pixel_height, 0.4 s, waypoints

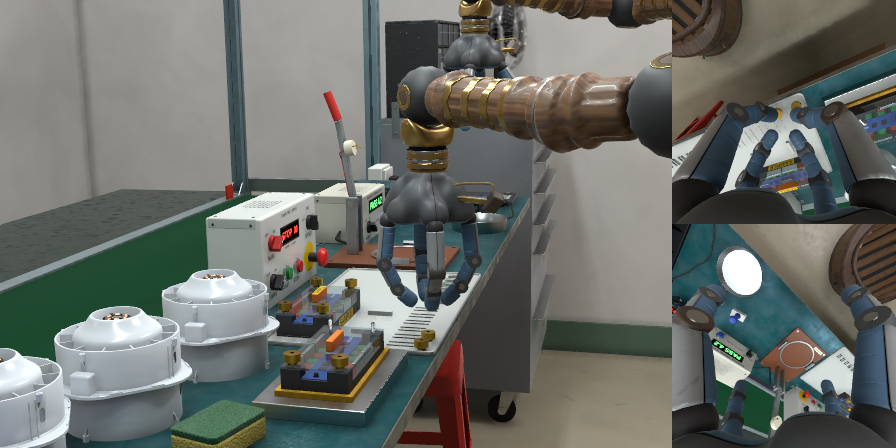R 295 151 1985, 0 100 0, -32 0 -95, 195, tips 0 -110 179, 109 0 179, 0 109 179, -109 0 179. L 124 347 1279, 0 100 0, 6 0 -100, 33, tips 0 26 179, 26 0 179, 0 -26 179, -26 -1 179. Base. Camera 426, -1 18 98, 100 3 0

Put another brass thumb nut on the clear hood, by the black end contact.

R474118275t500500500m500500500r500500500 L428304062500496500500t500499500i500501500m500500500r500500500 B500500500
